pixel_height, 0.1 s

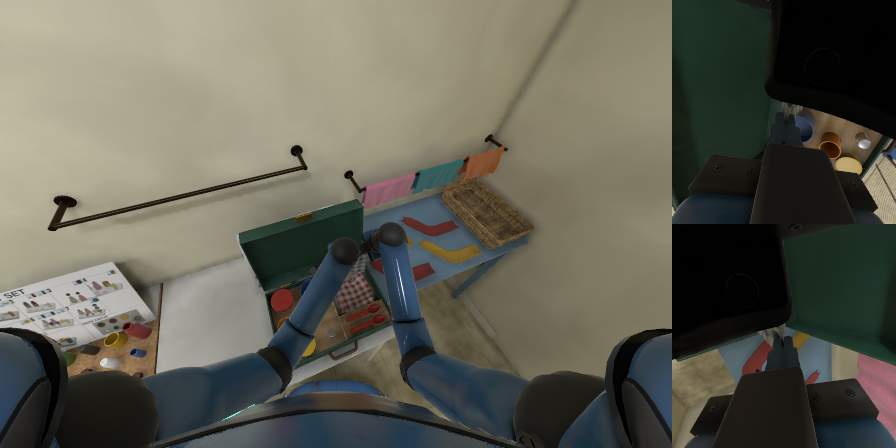R 109 703 440, -19 91 36, -33 -41 85, 3. L 5 705 398, -9 91 40, 34 41 -85, 3. Base. Head 0 50. Camera 982, 0 78 62, 100 0 0

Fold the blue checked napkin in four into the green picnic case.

R365249278500500501498 L337259277500500500501 B500500500 E499500
